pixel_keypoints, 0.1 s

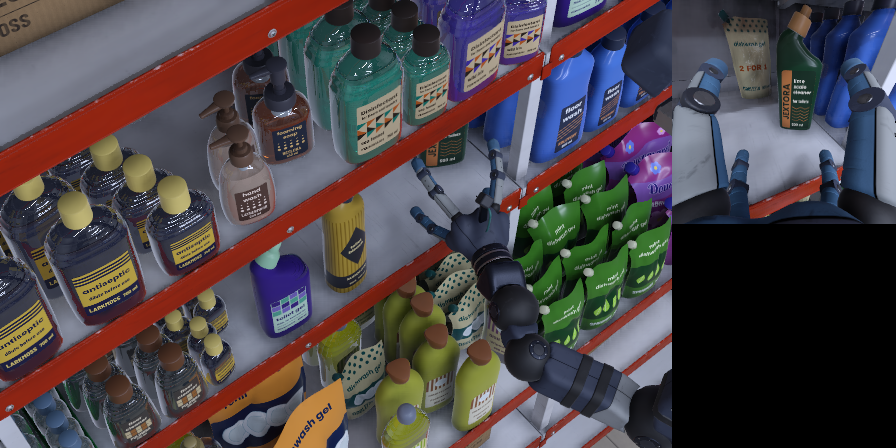R 188 -68 1732, -28 -77 58, 71 24 66, 150, tips 0 -86 147, 86 0 147, 0 86 147, -86 0 147. Base. Camera 2628, -4 -57 -82

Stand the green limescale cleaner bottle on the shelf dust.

R649507507591396508658443506t500500500i500500500m500500500r500500500 B500500500
